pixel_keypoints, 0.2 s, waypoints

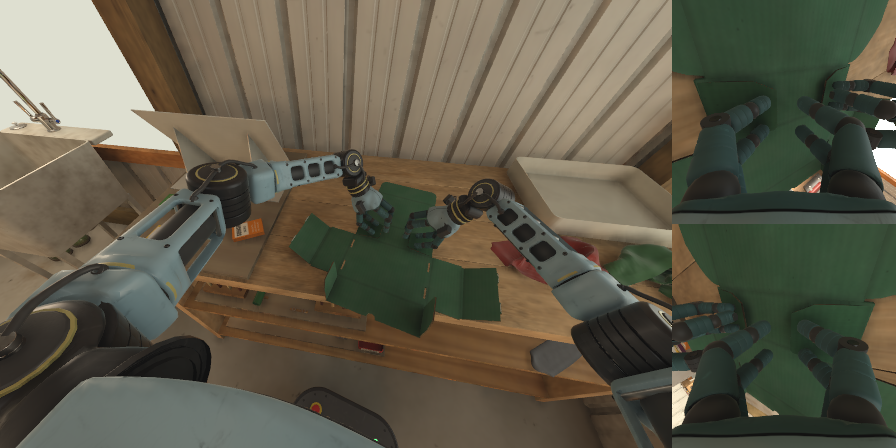R 225 33 654, -50 41 76, 78 60 19, 27, tips 18 -21 131, 19 22 131, -19 25 131, -19 -21 131. L 135 4 679, 50 71 49, 78 -13 -61, 27, tips 19 21 131, 19 -22 131, -19 -25 131, -19 21 131. Base. Head 22 48. Camera 1396, 0 -67 -74

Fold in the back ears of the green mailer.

R629478444583501453593513452t500500500i500500500m500499500r500500500 L518437472542484478531487471i500501500m500500501r500500501 B500500500 E499500
